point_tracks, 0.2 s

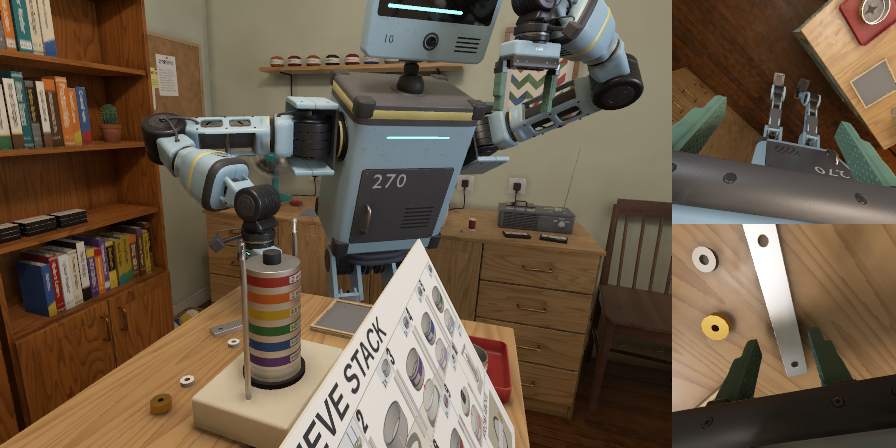R -161 159 861, -2 97 25, -61 -21 76, 48. L 389 -246 846, -2 97 25, -95 6 -29, 110. Base. Camera 421, 2 -97 -25
0: (257.7, 243.9, 0.831)
1: (266.9, 303.8, 0.835)
2: (251.8, 292.6, 0.887)
10: (529.8, 42.8, 0.816)
11: (495.8, 104.1, 0.827)
12: (546.9, 105.8, 0.865)
base: (0.000, 0.000, 0.000)

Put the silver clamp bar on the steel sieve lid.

0: (257.2, 245.0, 0.835)
1: (266.4, 304.6, 0.839)
2: (251.3, 293.5, 0.891)
10: (529.8, 43.0, 0.816)
11: (495.8, 104.3, 0.827)
12: (547.0, 106.0, 0.865)
